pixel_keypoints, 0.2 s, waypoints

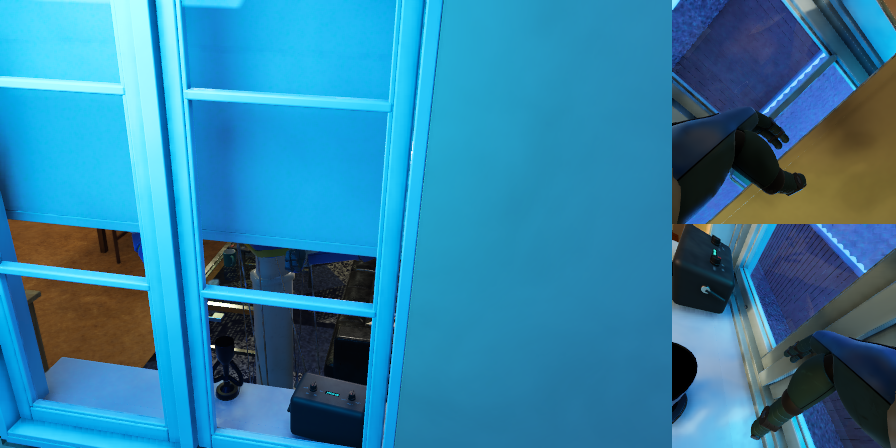R -423 416 1493, -4 92 39, 49 36 -80, 96, tips 15 -12 123, 21 106 124, 4 106 125. L -121 63 1441, -3 -65 -76, 13 -76 64, 52, tips 15 -13 124, 21 -80 125, 4 -80 125. Camera 1202, 4 -92 -39

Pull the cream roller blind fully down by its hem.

done
